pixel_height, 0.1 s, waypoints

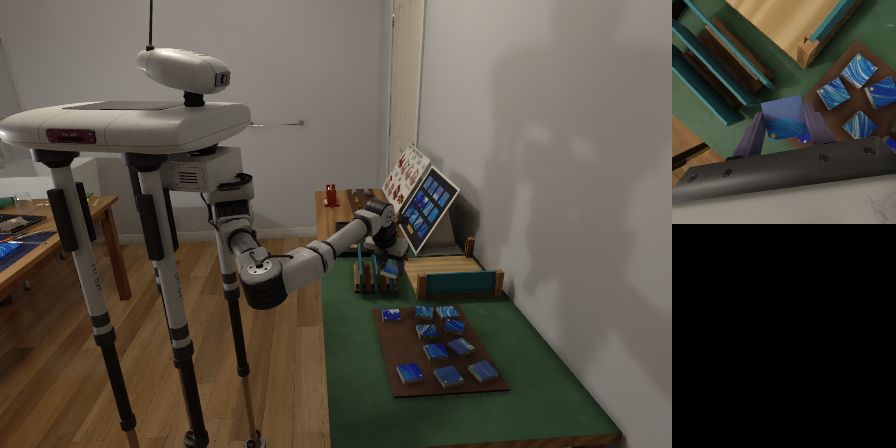R 156 586 1079, 23 91 33, 83 0 -55, 49. Base. Camera 725, -1 38 93, 100 2 0

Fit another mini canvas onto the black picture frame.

R389252147502528499490 B501500500
